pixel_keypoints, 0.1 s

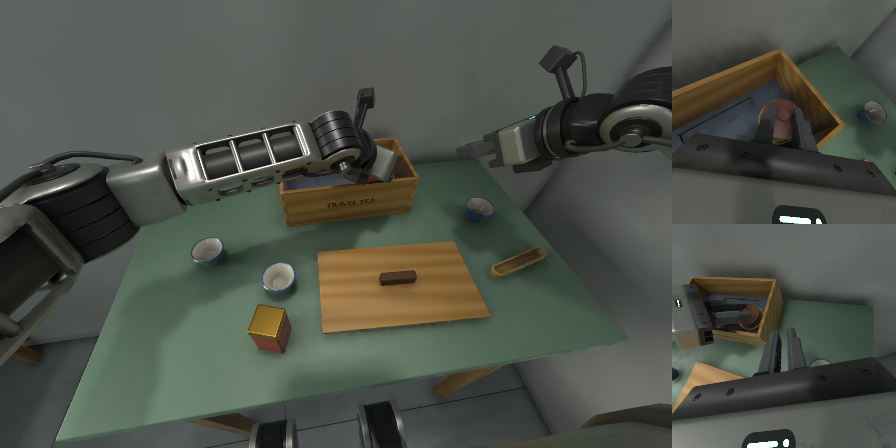R 227 -126 454, -39 -7 92, 86 -38 34, 10. L 90 -118 540, 44 -4 90, 81 44 -38, 22. Base. Head -9 49. Camera 417, 0 -66 -75

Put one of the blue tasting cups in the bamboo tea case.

R709364500624394498638384502 L522388484554412485533400490 B500500500
